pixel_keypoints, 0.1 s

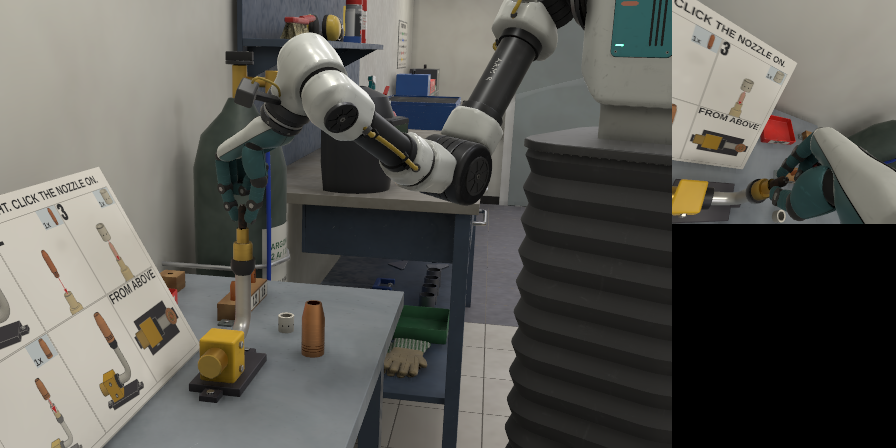R -128 -16 1032, -2 97 22, -82 -14 56, 3, tips 15 34 125, 16 60 126, 6 43 74, -10 40 65, -21 39 59. Base. Camera 1256, 2 -97 -23

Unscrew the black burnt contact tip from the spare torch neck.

R406350500412482501402479499t500504500i501496500m500500500r500500500l500500500 B500500500
